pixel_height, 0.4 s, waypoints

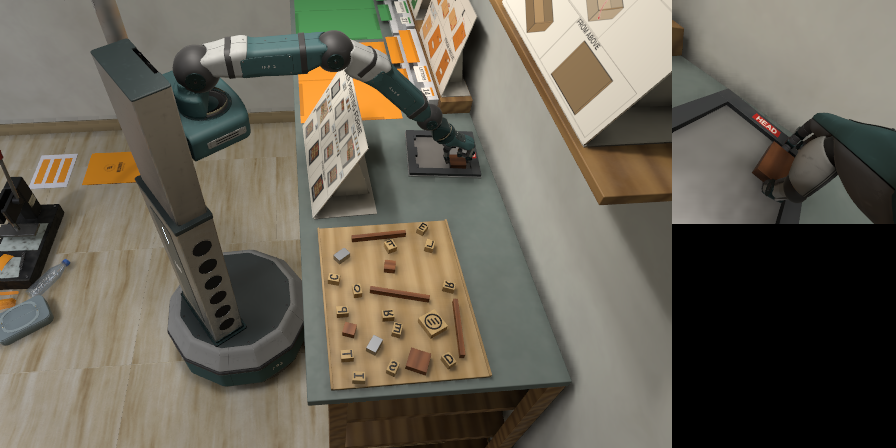R 395 1142 1206, 5 99 10, 100 -5 -2, 30, tips 15 16 124, 15 76 125, 6 45 64. Base. Camera 1172, 0 77 63, 100 0 0

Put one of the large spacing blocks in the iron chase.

R457161025500500500486t501511499i501490498m500500500 B500500500
